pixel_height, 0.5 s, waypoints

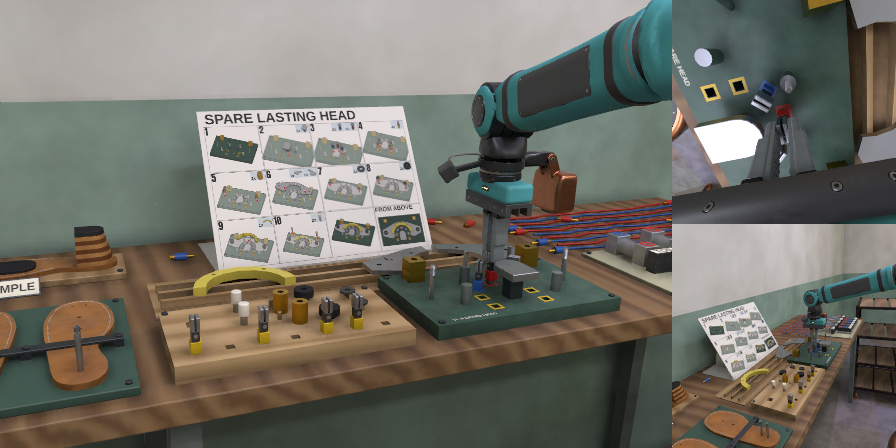R 255 328 986, 0 100 0, -36 0 93, 10. Base. Camera 379, 0 28 96, 100 -2 0

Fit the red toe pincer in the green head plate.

R492256043500500500490 B500500500
